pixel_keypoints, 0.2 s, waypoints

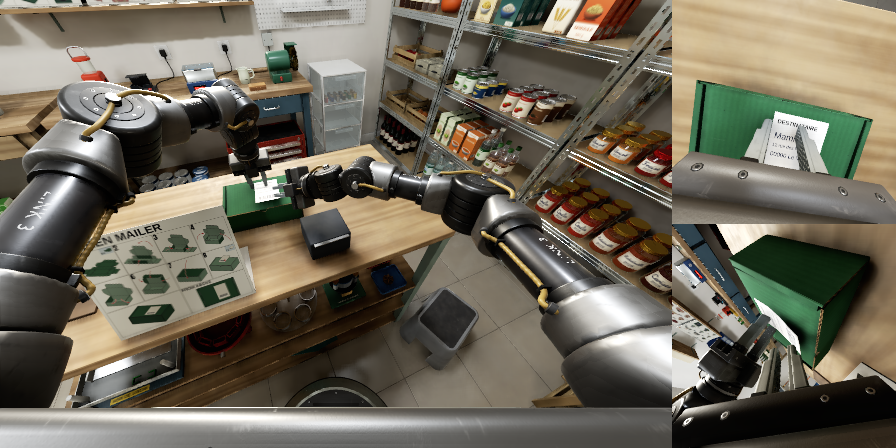R -175 -99 678, -80 0 61, 17 96 22, 11. L -259 -136 749, -6 49 87, 95 -23 20, 33. Base. Head 0 49. Camera 1420, 0 -66 -75

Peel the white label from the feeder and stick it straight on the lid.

R471442499440442499443457499 L412400506430437505414441504 B500500500 E500500
